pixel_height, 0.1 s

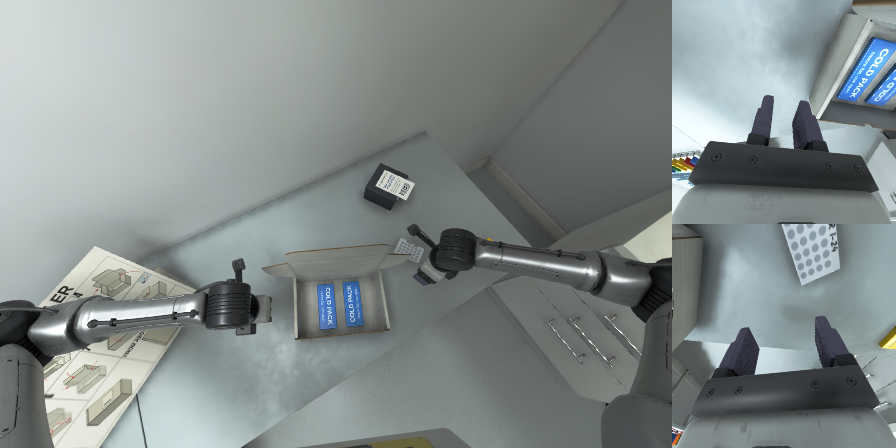R 261 684 166, 0 100 0, 68 0 73, 71. L -191 636 44, 0 100 0, 100 0 9, 27. Base. Head -6 66. Camera 789, 0 91 41, 100 0 0

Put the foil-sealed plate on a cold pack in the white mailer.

R426250094500478500500 L256312153 B500500500 E501500
